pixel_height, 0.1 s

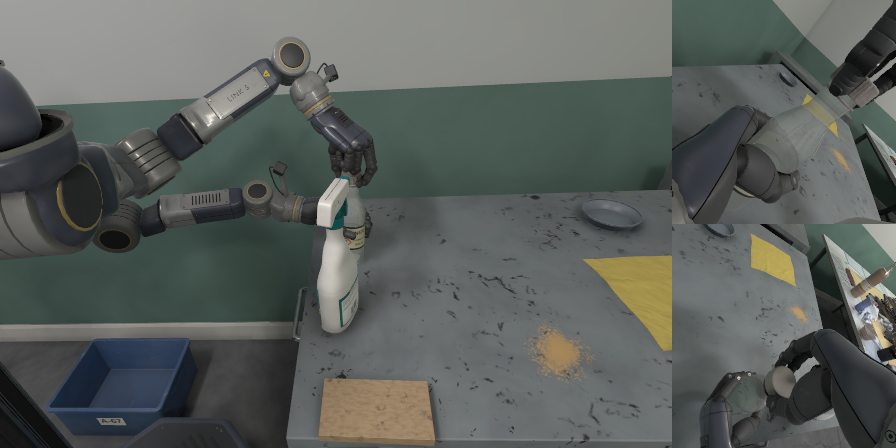R 13 351 682, -2 100 1, 88 2 -47, 30, tips 16 21 124, 24 67 125, 6 65 125, -9 41 62, -20 39 55. L 24 468 669, 64 25 -73, -75 0 -66, 26, tips 15 -23 122, 21 -64 124, 4 -65 124, -12 -69 121, -28 -81 110. Camera 560, -3 56 83, 100 5 0

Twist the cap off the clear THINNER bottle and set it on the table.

R351176209501453499485t502528492i498486496m500488495r499500497l500500499 L359229092500500500485t502476494i499515495m500505498r500508497l500500500
